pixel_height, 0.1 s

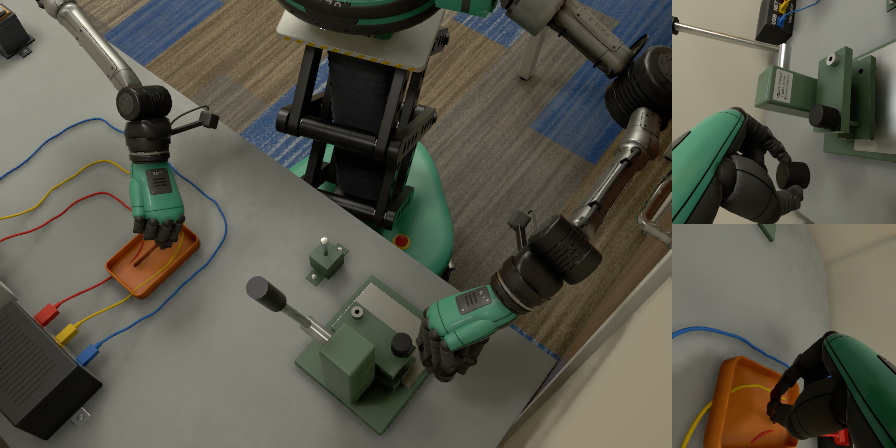R -322 907 490, -35 91 -24, 46 -6 -89, 1, tips 16 36 124, 16 57 125, 7 45 63, -10 43 56, -22 42 50. L 109 817 247, -8 88 -47, 100 10 0, 13, tips 15 -27 124, 16 -65 126, 7 -45 63, -10 -43 57, -22 -42 51. Base. Camera 958, -4 87 49, 100 4 0

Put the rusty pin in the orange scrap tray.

R169240032500500500499t500510497i501491497m500500500r500500500l500500500 L445364142500500500487t501493499i500506498m500501500r500500500l500500500 B500500500
